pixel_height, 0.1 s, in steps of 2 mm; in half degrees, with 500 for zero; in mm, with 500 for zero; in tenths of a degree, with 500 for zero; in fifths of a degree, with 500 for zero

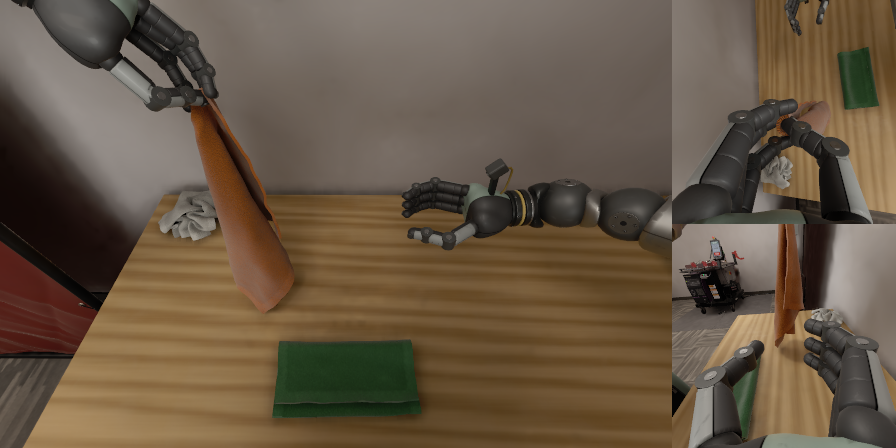R 134 375 342, -99 16 2, 2 -1 100, 47, tips 0 -33 145, 23 31 147, 0 32 146, -23 31 147. L -172 172 367, 57 79 25, -13 38 -91, 0, tips 0 5 142, 23 5 142, 0 -10 148, -23 10 142. Base. Head 0 49. Camera 1443, 0 75 66, 100 0 0

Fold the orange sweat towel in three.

R412214535501499501499t500500501i500499500m500500500r500499500 L201079643501500496501t500486492i500501499m500516493r500501499 B500500500 E500501
